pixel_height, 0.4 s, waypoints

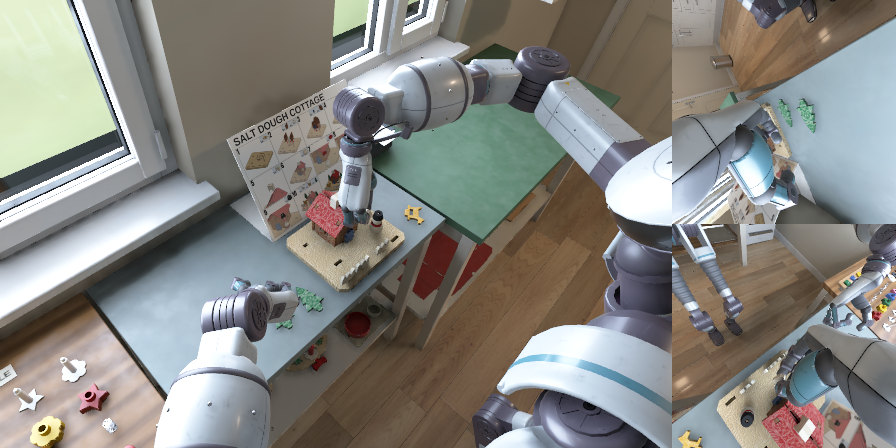R 114 737 691, 24 91 33, -31 39 -87, 2, tips 23 49 152, 30 72 153, 6 70 152. L -113 807 516, -38 48 79, -87 -47 -13, 33, tips 23 -21 138, 24 -95 140, 9 -55 93. Base. Camera 926, 5 75 66, 100 -6 0

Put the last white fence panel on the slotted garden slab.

R381207171491451507498t502519493i499487495m500492496 L260285119500500500499t501501500i500500500m500500500 B500500500
